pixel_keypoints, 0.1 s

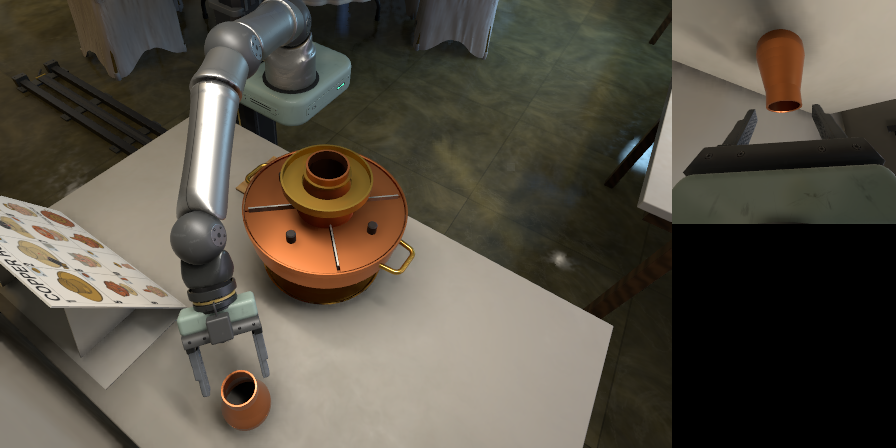R -155 236 607, 19 97 17, 94 -23 23, 80. Base. Camera 1456, 6 -61 -79

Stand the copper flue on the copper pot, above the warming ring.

R384632519370754517434723518 B500500500
